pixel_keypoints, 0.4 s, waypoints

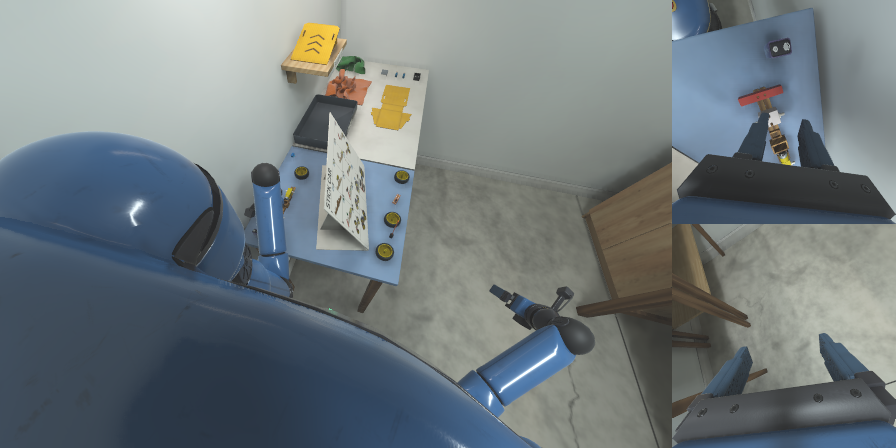R 558 238 718, 17 -4 98, 86 50 -13, 94. L -241 -53 828, -21 35 91, -73 -68 10, 42. Base. Camera 1556, 0 -51 -86

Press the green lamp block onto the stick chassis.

R698634500 L446437554432448530435470519 B500500500
